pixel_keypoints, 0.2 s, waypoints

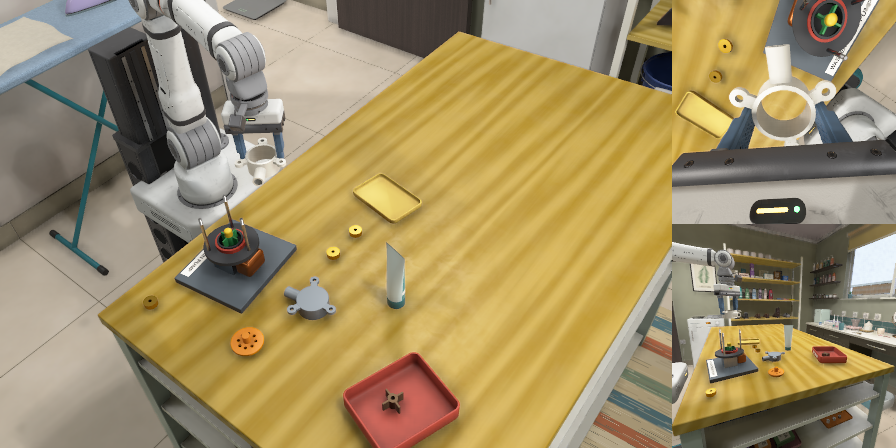R -148 -136 1284, 9 71 70, -99 1 11, 64. Camera 1025, -7 -71 -70

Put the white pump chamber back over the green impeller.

R392341480422416481387416480
